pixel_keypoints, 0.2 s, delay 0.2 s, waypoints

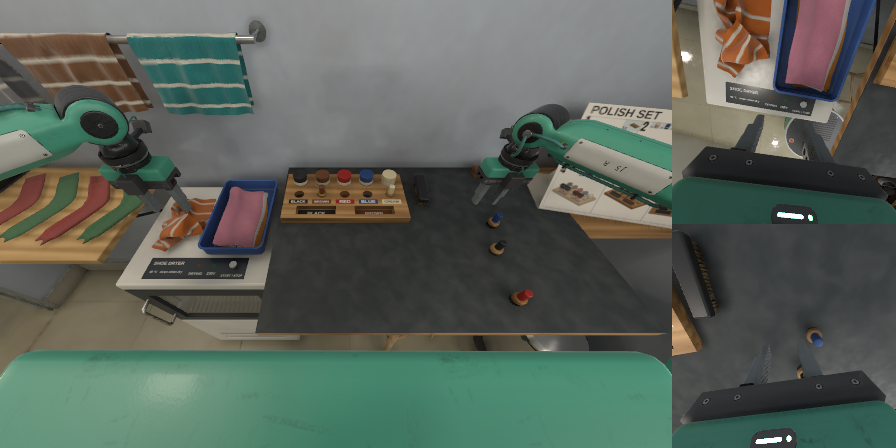R 411 -68 617, 0 62 79, 100 0 0, 39. L -380 -41 515, 0 61 79, 100 0 0, 58. Base. Head 0 52. Camera 1390, 0 -61 -79

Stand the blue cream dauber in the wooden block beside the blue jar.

R699423495657474496679474496 L298407501352472501318472501 B500500500
